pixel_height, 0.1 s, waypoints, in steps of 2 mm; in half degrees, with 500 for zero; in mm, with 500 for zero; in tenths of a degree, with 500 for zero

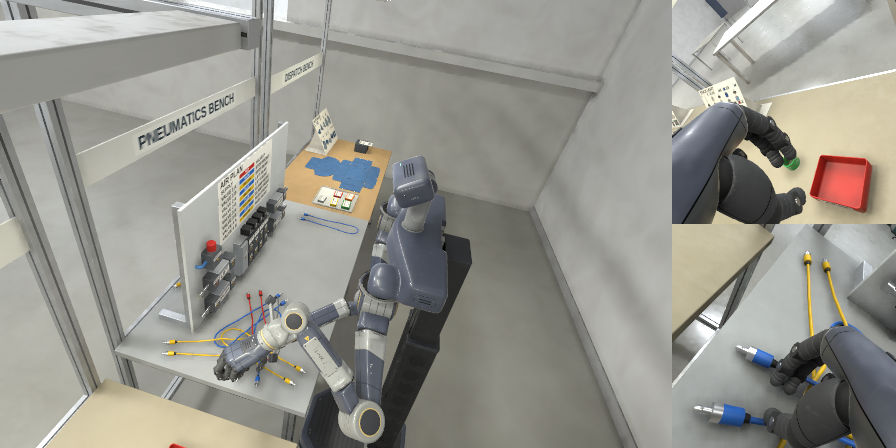R -128 1186 798, -5 99 -12, -97 -3 22, 20, tips 15 29 124, 24 64 125, 6 65 125, -10 40 66, -21 39 59. L -146 893 581, -19 98 -8, 89 21 40, 27, tips 15 -26 124, 23 -68 125, 6 -68 125, -10 -40 66, -22 -39 60. Base. Camera 2047, 8 55 83, 99 -14 0

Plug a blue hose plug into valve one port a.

R253366430500502500507t500493501i501501500m500500500r500500500l500500500 L232371577500500500501t500500500i500500500m500500500r500501499l500500499 B500500500
